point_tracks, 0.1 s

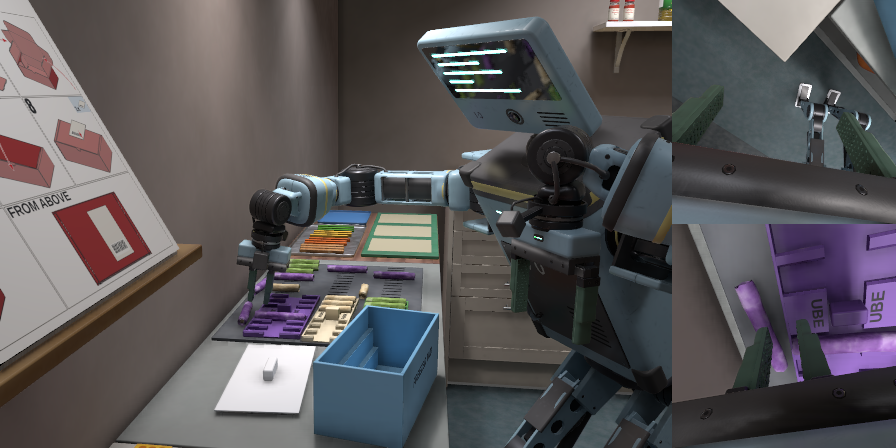R -174 164 1468, -15 96 22, 98 17 -6, 25. L 272 119 833, 0 98 21, -36 -20 91, 110. Base. Camera 519, 0 -98 -21
0: (264.6, 244.9, 1.442)
1: (248.2, 294.1, 1.470)
2: (267.6, 297.6, 1.467)
10: (554.4, 224.6, 0.808)
11: (516.1, 300.8, 0.892)
12: (583.4, 334.2, 0.774)
base: (0.000, 0.000, 0.000)

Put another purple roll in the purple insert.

0: (255.1, 240.4, 1.436)
1: (238.6, 290.3, 1.461)
2: (258.3, 293.3, 1.461)
10: (554.4, 224.5, 0.808)
11: (516.1, 300.6, 0.893)
12: (583.3, 334.1, 0.774)
